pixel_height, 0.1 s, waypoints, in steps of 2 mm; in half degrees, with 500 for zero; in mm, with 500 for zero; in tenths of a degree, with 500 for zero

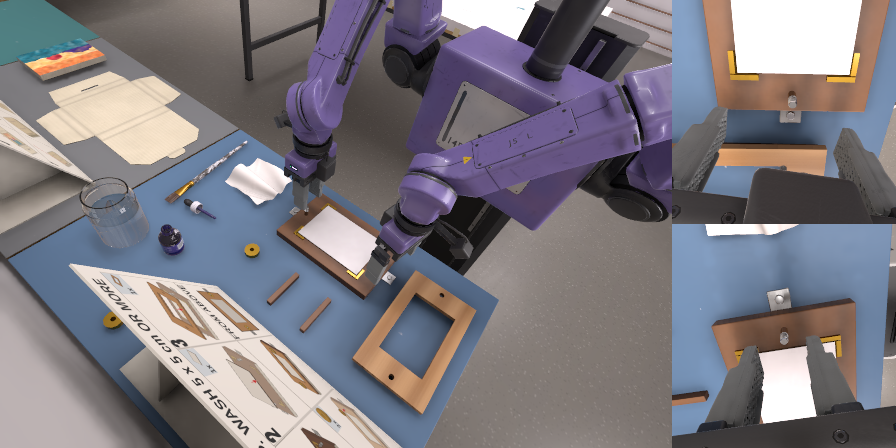R 12 536 495, 2 100 -2, 60 0 80, 38. L 177 547 358, -2 100 1, 73 1 68, 93. Base. Camera 1395, 10 78 62, 99 -13 0

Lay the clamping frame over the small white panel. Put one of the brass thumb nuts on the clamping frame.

R307188440500501500500 L396263428500513499500 B500500500
